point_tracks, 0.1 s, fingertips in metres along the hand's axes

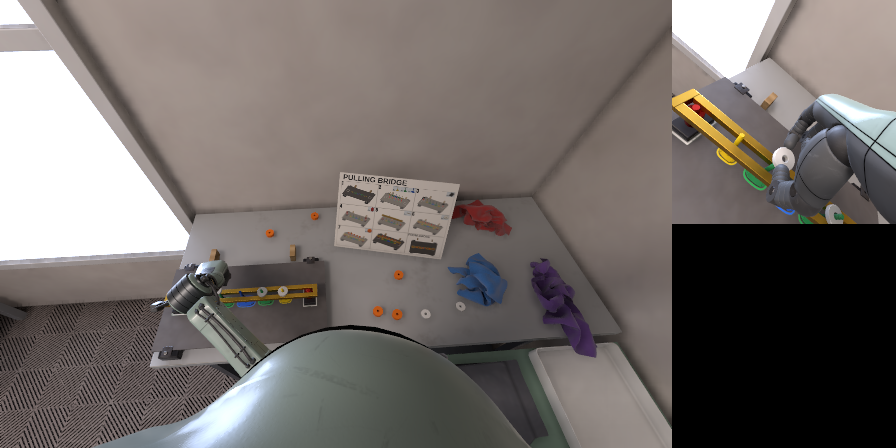R -369 208 866, -1 63 77, -19 -76 62, 14, tips 22 33 129, 24 78 130, 8 53 78, -13 51 70. Base. Head 10 53. Camera 948, 0 -61 -80
0: (203.0, 270.5, 0.773)
1: (216.3, 294.6, 0.855)
2: (217.0, 284.8, 0.876)
3 thumb: (0.022, 0.033, 0.129)
4 index: (0.024, 0.078, 0.130)
5 middle: (0.008, 0.053, 0.078)
6 ring: (-0.013, 0.051, 0.070)
base: (0.000, 0.000, 0.000)
head: (0.174, 0.921)

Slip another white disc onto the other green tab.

0: (205.0, 272.2, 0.782)
1: (217.8, 295.6, 0.865)
2: (218.4, 286.8, 0.884)
3 thumb: (0.022, 0.035, 0.127)
4 index: (0.024, 0.075, 0.129)
6 ring: (-0.013, 0.051, 0.069)
head: (0.172, 0.921)
